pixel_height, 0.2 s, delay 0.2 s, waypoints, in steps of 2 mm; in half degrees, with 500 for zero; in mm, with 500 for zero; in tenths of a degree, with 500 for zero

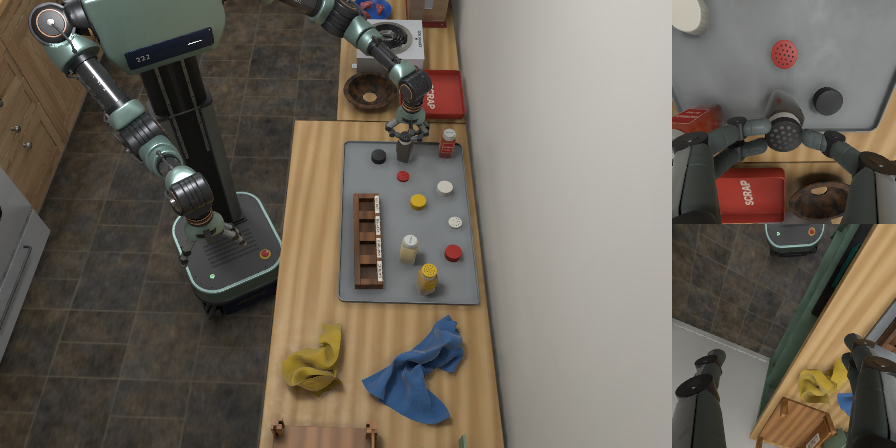R -311 1170 699, 0 100 0, 90 0 45, 126, tips 0 -75 146, 12 74 147, -12 74 147. L 207 1338 1215, -2 100 8, -100 -2 8, 31, tips 0 26 131, 12 -20 131, -12 -24 131. Base. Camera 2309, -1 83 55, 100 1 0

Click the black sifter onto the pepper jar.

R212250570500500500500 L405137484500500499486t500474483i500519490m500523488 B499501500
